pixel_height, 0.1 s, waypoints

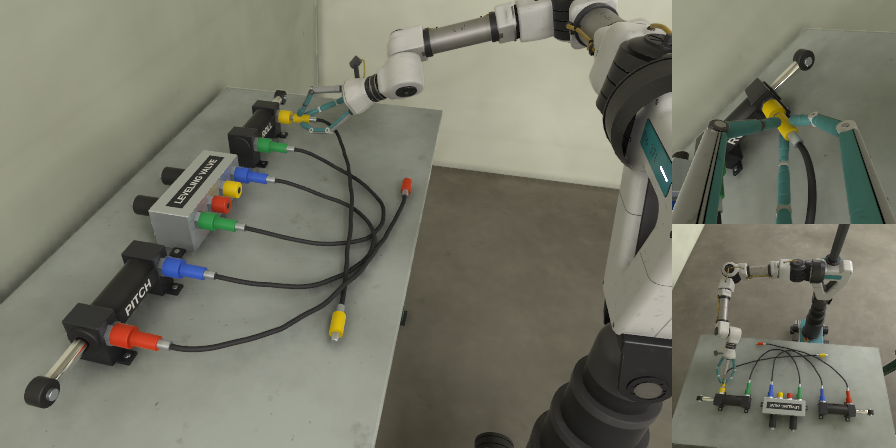R -80 582 1193, -79 50 35, 57 81 15, 15, tips 0 -11 198, 13 7 198, -14 8 198. Base. Camera 644, 0 61 79, 100 0 0

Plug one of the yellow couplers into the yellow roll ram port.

R299116061500501499524t500520493i454482474m548482473 B500499500
